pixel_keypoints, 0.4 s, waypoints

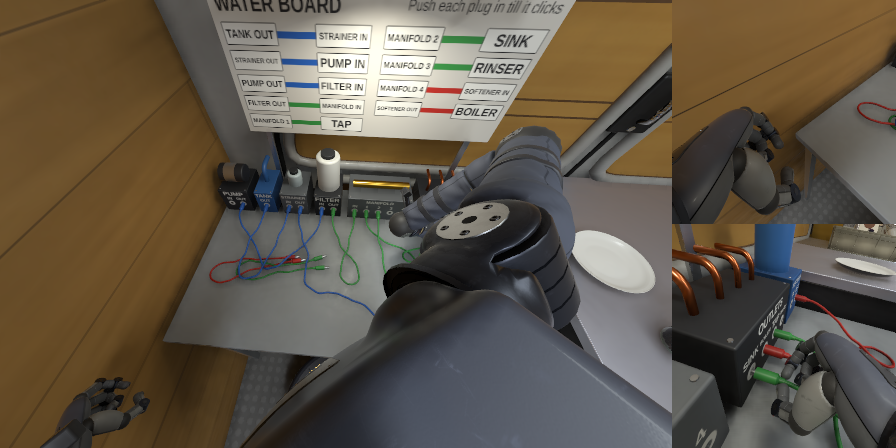R 326 6 819, 18 11 98, 98 -2 -17, 0, tips 17 35 107, 19 57 108, 6 44 73, -10 40 65, -21 39 59. L -394 327 445, 21 14 97, 90 35 -25, 14, tips 17 -27 106, 17 -67 108, 7 -43 75, -10 -40 66, -22 -39 59. Base. Head -43 54. Camera 704, 0 -58 -81

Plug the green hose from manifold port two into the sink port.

R596494501t502516490i504483489m500500498r500500498l501500498 L215814499309752498295736501t500500500i500501500m500500500r500500500l500500500 B500500500 E501500
